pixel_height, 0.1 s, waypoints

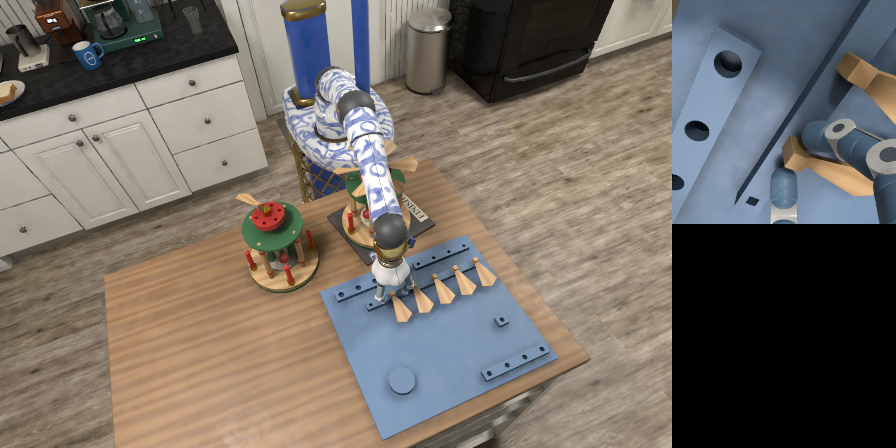R 59 993 538, 2 100 -3, 37 -4 -93, 90, tips 0 -115 125, 19 11 148, -19 11 147. Base. Camera 1033, -7 79 61, 100 8 0

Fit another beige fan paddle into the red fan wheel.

R389290041500501499475t500500500i489494498m510494499 B500500500
